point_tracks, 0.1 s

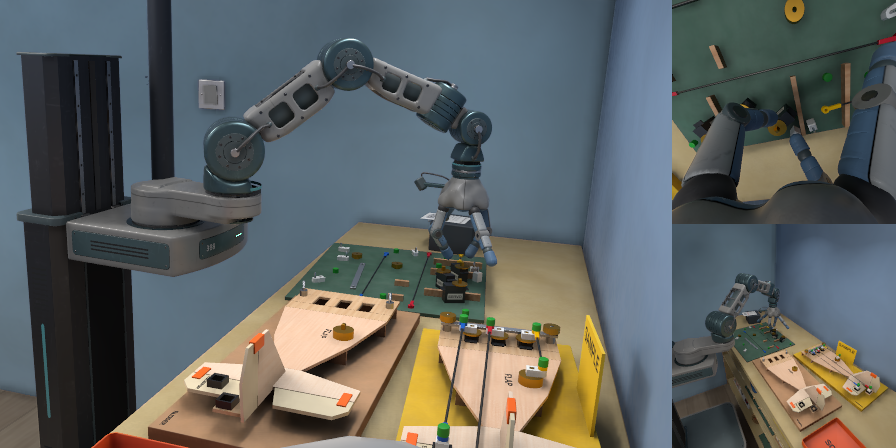R 261 57 1407, -4 97 24, 95 -4 32, 30, tips 0 -25 157, 125 0 138, 0 25 157, -125 0 138. Base. Camera 1254, 4 -97 -24
0: (463.1, 194.4, 1.378)
1: (447.8, 250.6, 1.399)
2: (468.8, 249.3, 1.415)
3: (0.000, -0.025, 0.157)
4: (0.125, 0.000, 0.138)
5: (0.000, 0.025, 0.157)
6: (-0.125, 0.000, 0.138)
base: (0.000, 0.000, 0.000)

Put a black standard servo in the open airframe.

0: (463.2, 195.4, 1.379)
1: (447.8, 251.6, 1.400)
2: (469.0, 250.3, 1.416)
4: (0.124, 0.000, 0.138)
6: (-0.124, 0.000, 0.138)
